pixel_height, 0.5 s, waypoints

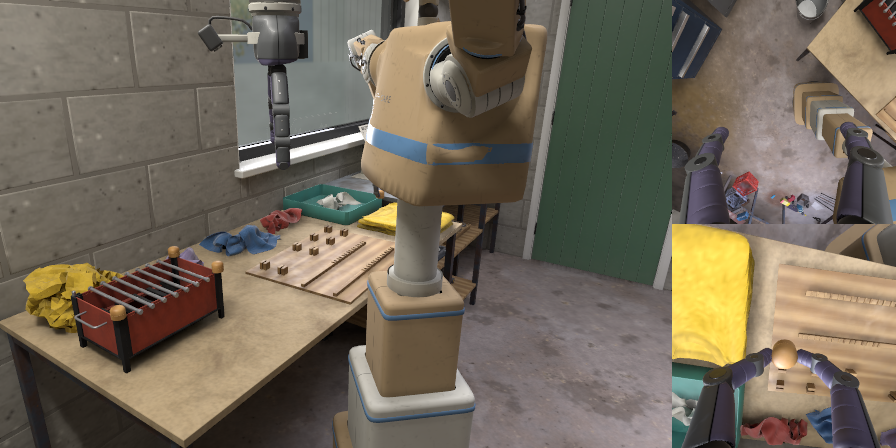R 161 475 1661, 0 100 0, -44 0 -90, 22, tips 0 -19 145, 0 20 146. L -69 112 603, 0 100 0, -16 0 99, 126, tips 0 75 146, 0 -74 147. Base. Camera 672, 0 34 94, 100 -1 0

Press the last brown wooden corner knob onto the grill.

R380192196500500500485t500533482i500452467 L281143561 B508506517
